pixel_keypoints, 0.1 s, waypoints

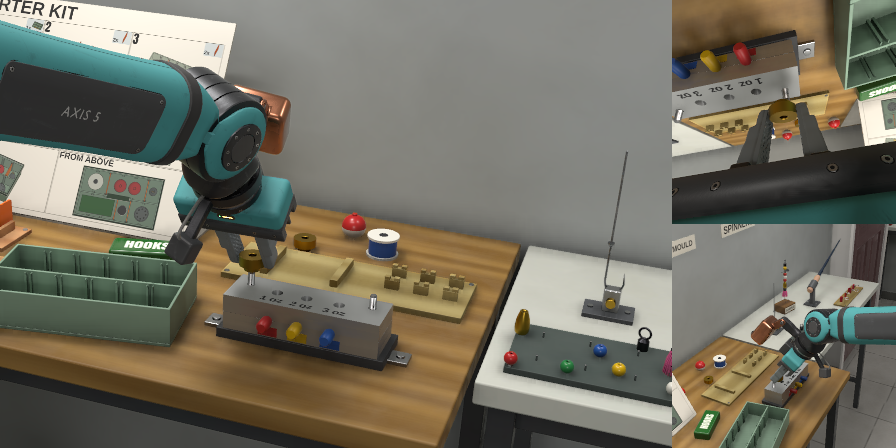R -90 31 1171, 11 54 83, -96 -16 23, 28. Camera 581, 6 -92 -39

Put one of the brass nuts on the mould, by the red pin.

R398442509425535513407532506
